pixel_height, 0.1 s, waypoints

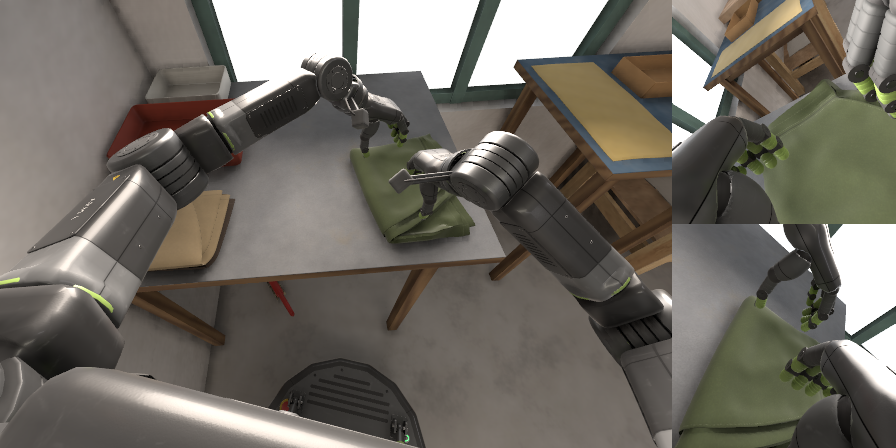R 153 435 354, 0 100 8, -11 -8 99, 72, tips 15 4 125, 21 90 126, 4 90 125, -13 91 121, -27 93 108. L 100 447 507, 10 99 4, -93 10 -35, 67, tips 15 -6 124, 21 -88 125, 4 -88 125, -13 -88 122, -27 -88 109. Base. Head 12 52. Camera 545, -1 83 55, 100 2 0

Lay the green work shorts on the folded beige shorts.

R405197106501528500502t500499500i500500500m500499500r500501500l500500500 L375146098499502500502t500500500i500499500m500499500r500499500l500498500 B500500500 E499500
